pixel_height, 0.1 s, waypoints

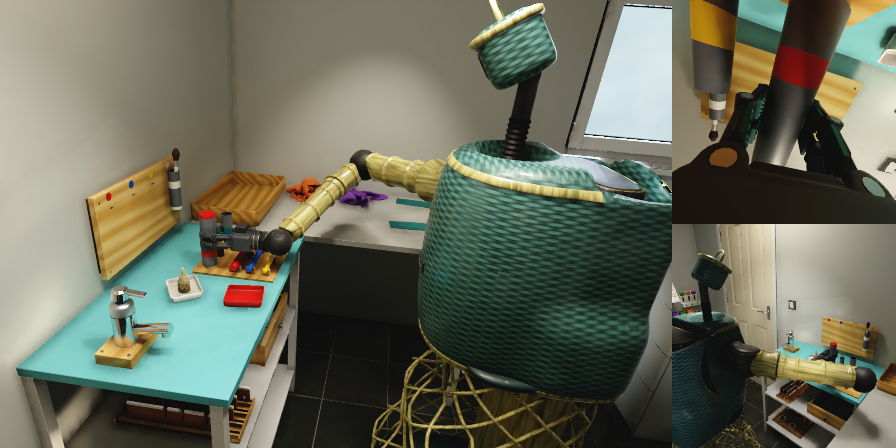R -370 612 1228, -99 3 12, -12 0 -99, 47. Base. Camera 731, 3 40 91, 100 -7 0

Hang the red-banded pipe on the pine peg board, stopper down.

R206230139513500498490 B500500500
